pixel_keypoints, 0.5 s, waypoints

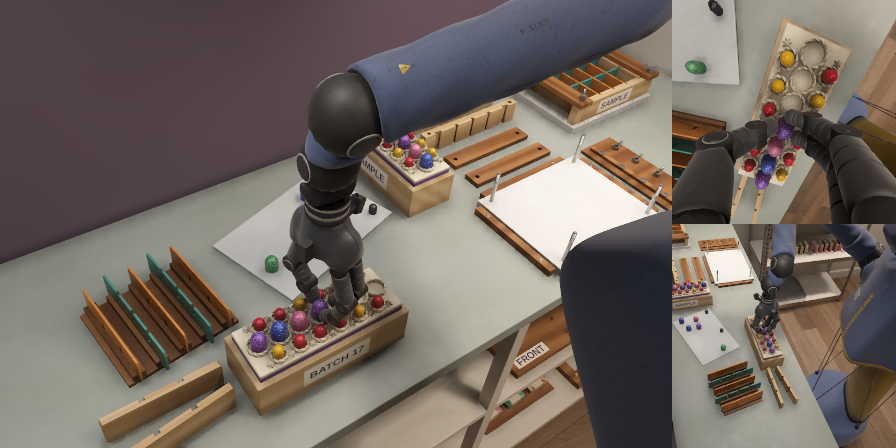R -20 113 953, -5 72 69, 78 46 -43, 11, tips 0 -19 176, 15 10 176, -15 19 178. Camera 866, 4 -72 -69

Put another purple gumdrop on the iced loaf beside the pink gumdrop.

R489527500476601502496621498t500497500i500506500m500503500
